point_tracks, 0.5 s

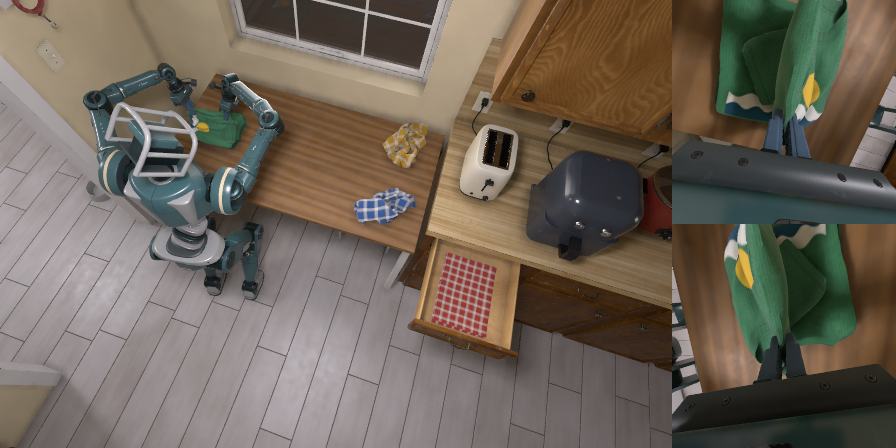R -516 -506 1699, -34 46 82, 18 -82 54, 7. L -676 -533 1709, 24 57 78, -17 82 -54, 6. Base. Camera 2278, 2 -42 -91
0: (227.9, 96.6, 1.601)
1: (224.6, 117.6, 1.692)
2: (226.5, 113.8, 1.707)
10: (177.5, 88.7, 1.615)
11: (191.3, 112.3, 1.702)
12: (193.5, 108.7, 1.716)
base: (0.000, 0.000, 0.000)

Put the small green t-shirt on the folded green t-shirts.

0: (230.8, 95.6, 1.630)
1: (227.1, 116.7, 1.719)
2: (229.0, 113.2, 1.734)
10: (181.2, 87.7, 1.643)
11: (194.3, 111.3, 1.729)
12: (196.3, 108.1, 1.742)
